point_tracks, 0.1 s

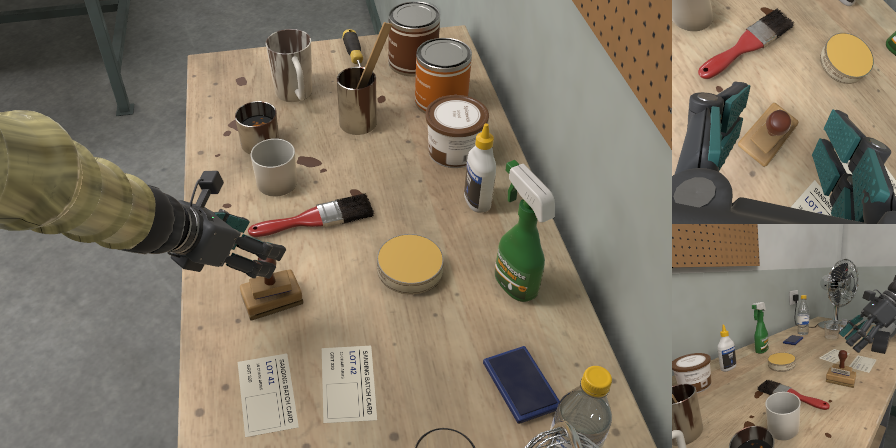R -123 33 1111, 51 17 85, 70 48 -52, 70. Camera 965, -5 -69 -72
0: (197.2, 232.3, 1.010)
1: (231.7, 230.5, 1.135)
2: (271.5, 261.2, 1.088)

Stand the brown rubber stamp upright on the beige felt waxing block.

0: (183.4, 226.1, 0.984)
1: (220.3, 225.2, 1.109)
2: (260.5, 256.5, 1.062)
